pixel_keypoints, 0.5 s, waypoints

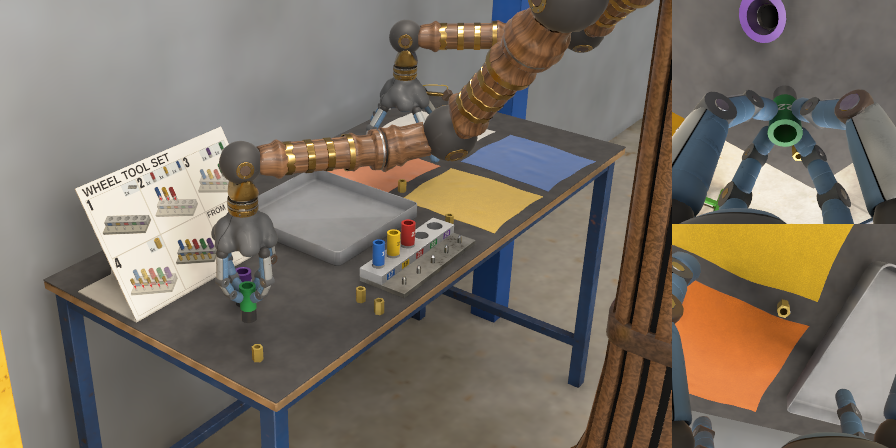R 172 -205 2568, 1 88 47, -88 23 -41, 195, tips 0 -110 179, 146 0 157, 0 109 179, -146 0 157. L -180 133 2027, 0 88 47, 70 -33 63, 27, tips 0 24 178, 23 0 178, 1 -22 179, -24 0 179. Base. Camera 1166, 0 -88 -47

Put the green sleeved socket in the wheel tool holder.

R567314500t500500500i500500500r500500500 L417477496427553493414559500t500482490i477499486m499528483r527501484 B500500500
